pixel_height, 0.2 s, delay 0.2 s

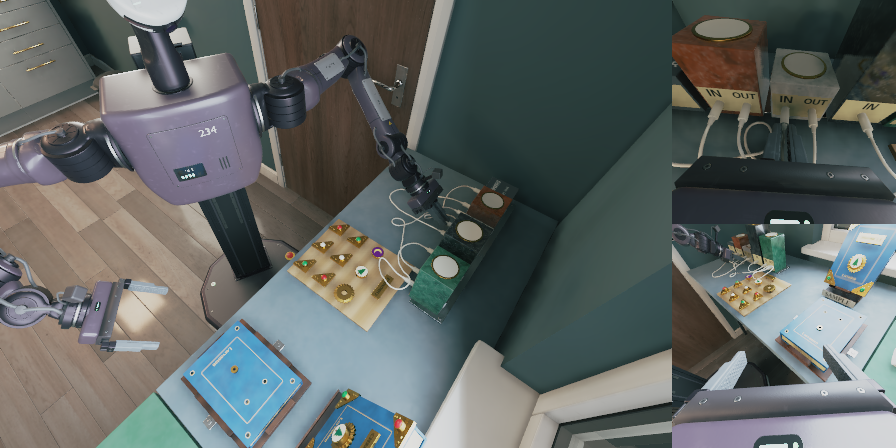R -374 668 254, 81 58 13, 15 1 -99, 110. L 336 798 611, 64 58 -51, -63 0 -78, 9. Base. Camera 835, 0 80 60, 100 0 0

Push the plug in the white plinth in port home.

R156315167 L444220038500500500491 B500500500
